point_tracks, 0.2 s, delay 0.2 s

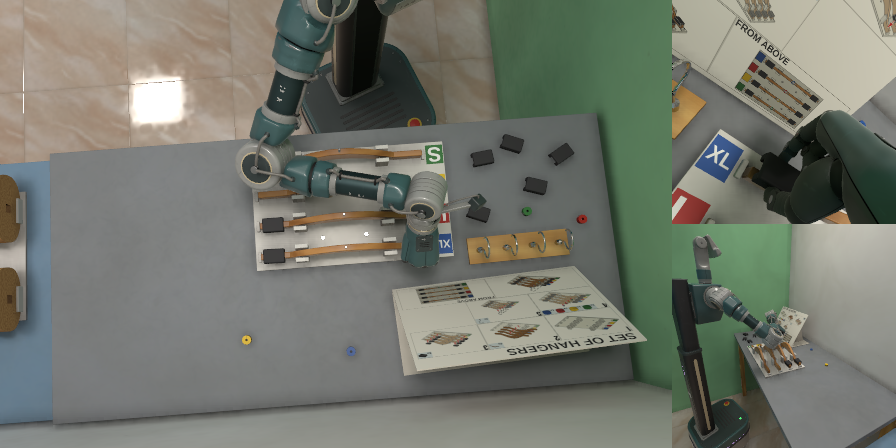R 187 48 1275, -2 -2 100, 8 100 2, 15, tips 16 26 124, 16 67 125, 7 45 63, -10 42 56, -22 42 51. Base. Camera 2119, -1 -13 -99
0: (430.5, 248.5, 1.155)
1: (419.9, 236.8, 1.274)
2: (421.2, 253.0, 1.275)
3: (0.016, 0.026, 0.124)
4: (0.016, 0.067, 0.125)
5: (0.007, 0.045, 0.063)
6: (-0.010, 0.042, 0.056)
7: (-0.022, 0.042, 0.051)
base: (0.000, 0.000, 0.000)

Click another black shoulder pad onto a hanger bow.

0: (429.0, 248.7, 1.163)
1: (417.9, 240.0, 1.283)
2: (418.4, 249.1, 1.283)
3: (0.017, 0.044, 0.119)
4: (0.018, 0.049, 0.119)
6: (-0.010, 0.042, 0.057)
